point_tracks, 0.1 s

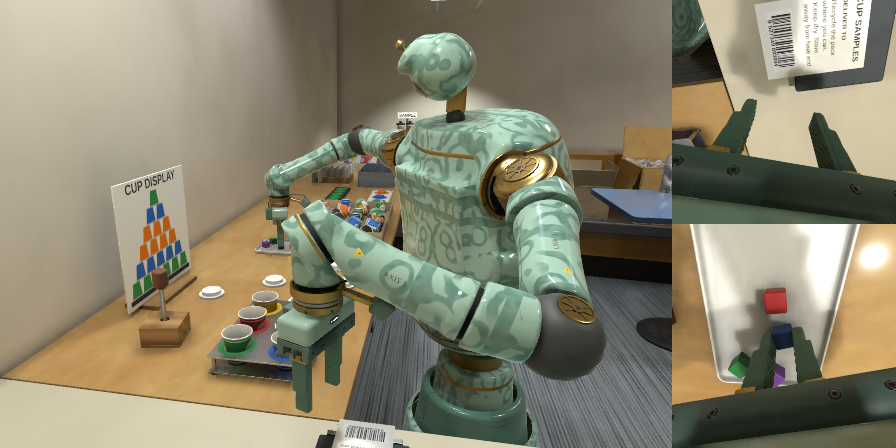R -180 57 1567, 0 96 28, 12 28 -95, 19. L -23 217 637, 0 96 28, -53 23 -82, 57. Base. Camera 518, -1 -96 -28
0: (278.6, 204.8, 1.534)
1: (279.8, 238.6, 1.586)
2: (279.8, 242.4, 1.549)
10: (317.0, 304.1, 0.604)
11: (300.9, 402.4, 0.606)
12: (333.3, 372.6, 0.669)
base: (0.000, 0.000, 0.000)

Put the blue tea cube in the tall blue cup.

0: (278.4, 201.9, 1.531)
1: (279.5, 236.1, 1.582)
2: (279.6, 239.4, 1.548)
10: (317.0, 304.2, 0.604)
11: (300.9, 402.5, 0.606)
12: (333.3, 372.7, 0.669)
